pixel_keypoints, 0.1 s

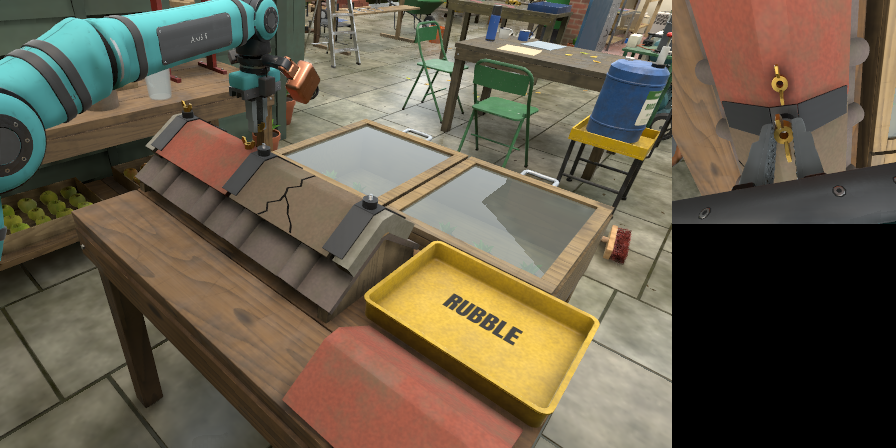R -178 -225 991, -6 84 55, 59 -41 69, 18. Base. Camera 618, 6 -83 -55

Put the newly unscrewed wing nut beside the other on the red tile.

R397266550397345554404342540 B500500500
